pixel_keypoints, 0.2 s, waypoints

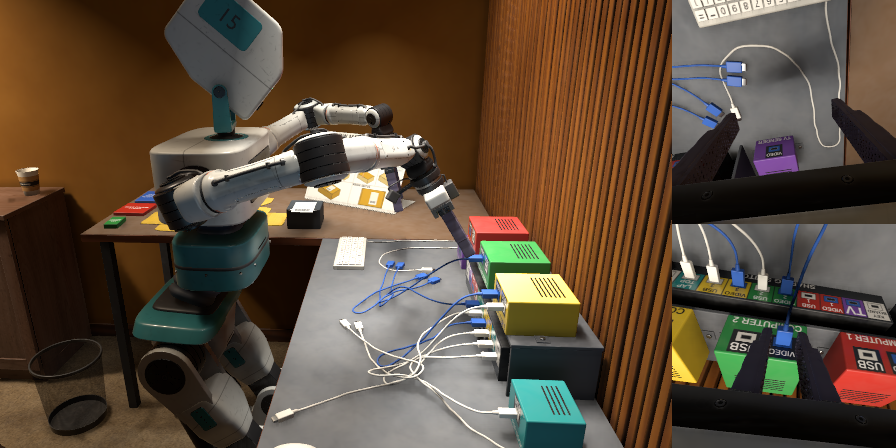R 297 54 1193, 53 81 24, 8 -33 94, 30. L 186 -68 1567, 25 92 30, 12 -33 93, 116. Base. Camera 634, -2 -94 -33

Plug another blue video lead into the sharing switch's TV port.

R595465472620539474617527475 L555422476564472468569487491 B500500500
